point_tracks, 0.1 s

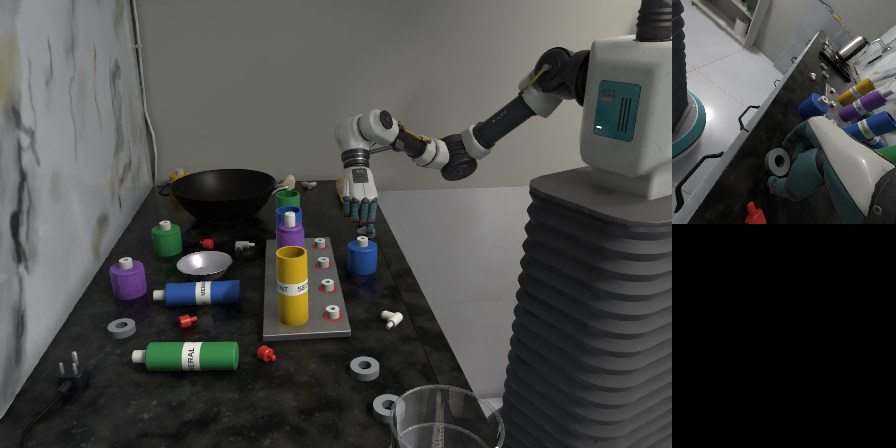R 69 9 1272, 0 93 38, 12 37 -92, 31, tips 15 15 125, 15 78 126, 6 43 74, -10 40 66, -21 39 60. Base. Camera 503, 0 -93 -37
0: (365.9, 176.7, 1.226)
1: (363.3, 222.8, 1.295)
2: (366.9, 231.2, 1.248)
3: (0.015, 0.015, 0.125)
4: (0.015, 0.078, 0.126)
5: (0.006, 0.043, 0.074)
6: (-0.010, 0.040, 0.066)
7: (-0.021, 0.039, 0.060)
base: (0.000, 0.000, 0.000)

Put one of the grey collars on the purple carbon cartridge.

0: (366.2, 179.3, 1.228)
1: (363.7, 225.6, 1.294)
2: (366.9, 233.2, 1.253)
3: (0.015, 0.018, 0.125)
4: (0.015, 0.073, 0.126)
5: (0.006, 0.043, 0.075)
6: (-0.010, 0.040, 0.067)
